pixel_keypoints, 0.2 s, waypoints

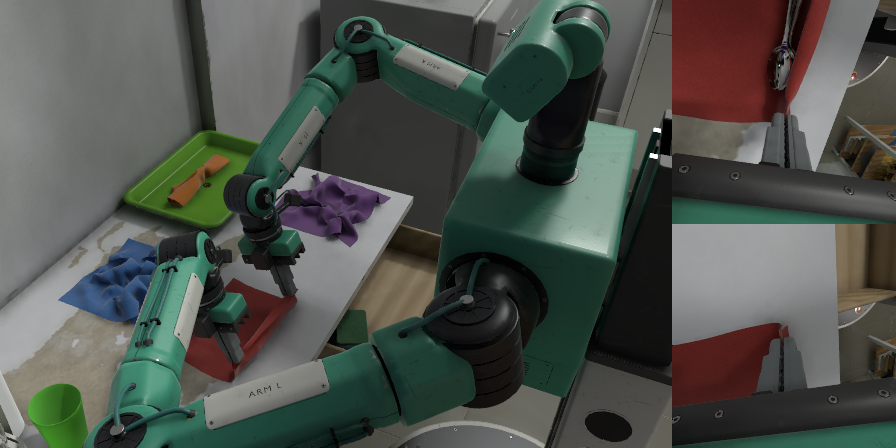R -91 122 1277, 28 82 49, 87 0 -50, 2. L -174 222 1149, 28 82 49, 87 0 -49, 2. Base. Camera 1692, 1 -78 -62

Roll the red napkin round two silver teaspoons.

R423516507442592505453592502 L364611507399692502388690505 B500500500
